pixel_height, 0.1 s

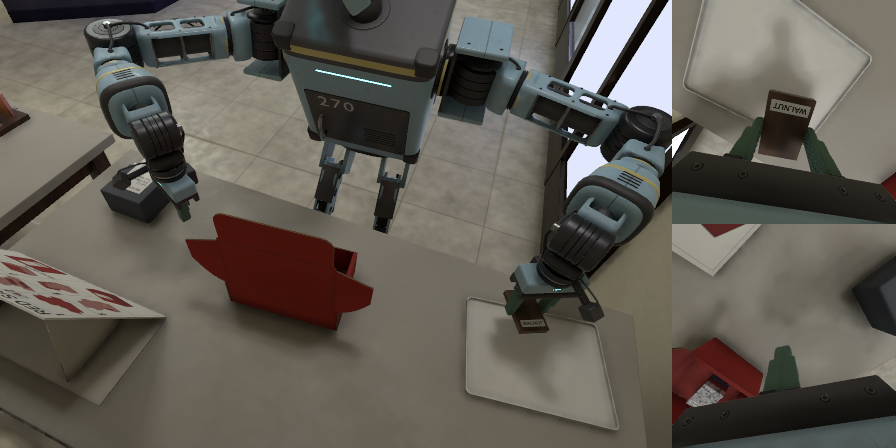R -301 643 573, -1 100 0, -68 -1 73, 0. L 403 673 382, 0 100 0, -100 1 -6, 55. Base. Camera 778, 3 76 65, 100 -4 0

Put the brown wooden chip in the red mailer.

R183213135500500500501 L499301108500483500490 B500500500
